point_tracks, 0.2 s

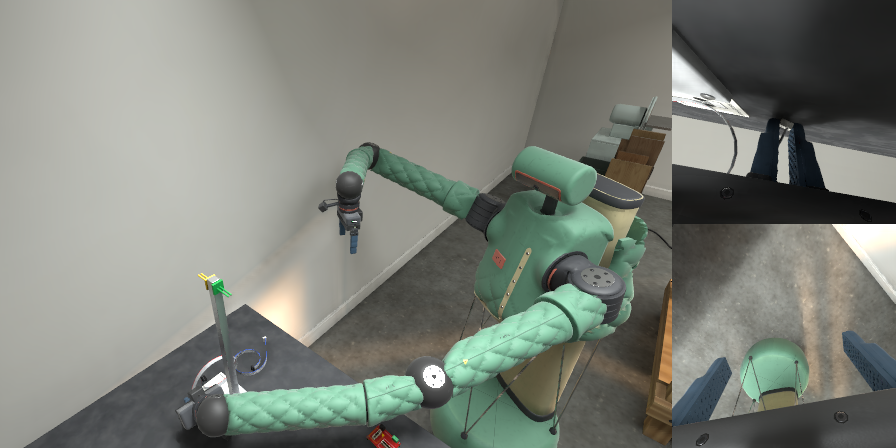R 40 57 1323, -1 86 50, -28 -49 83, 110. L -390 474 1044, -57 19 80, -72 34 -60, 11. Camera 1737, 1 -86 -50
0: (347.6, 208.7, 1.262)
1: (352.8, 249.9, 1.269)
2: (341.1, 230.1, 1.377)
10: (204.0, 406.8, 0.949)
11: (185.2, 402.0, 1.035)
12: (196.0, 395.0, 1.054)

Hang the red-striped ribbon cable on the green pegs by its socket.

0: (347.6, 208.7, 1.262)
1: (352.7, 250.0, 1.269)
2: (341.1, 230.1, 1.377)
10: (203.3, 405.2, 0.943)
11: (186.4, 399.4, 1.033)
12: (193.5, 394.8, 1.045)
